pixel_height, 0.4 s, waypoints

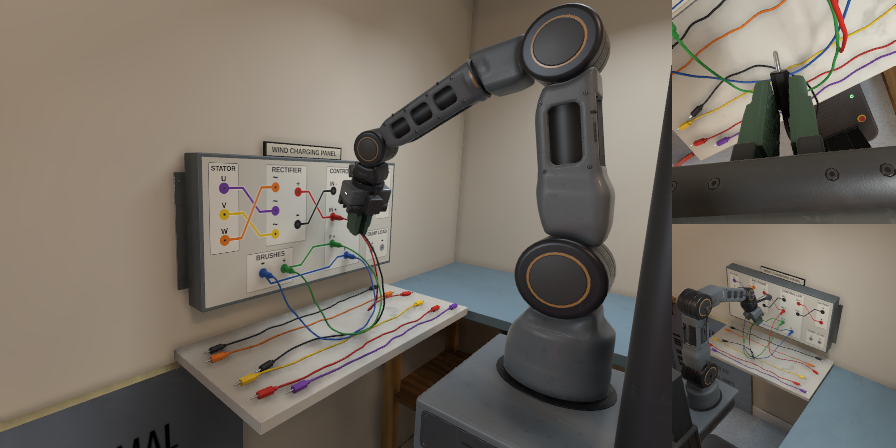R 51 125 823, -15 92 35, 90 -2 44, 12. Base. Camera 378, 0 15 99, 100 -3 0

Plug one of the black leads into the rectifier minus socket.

R321226248503468503488 B500500500
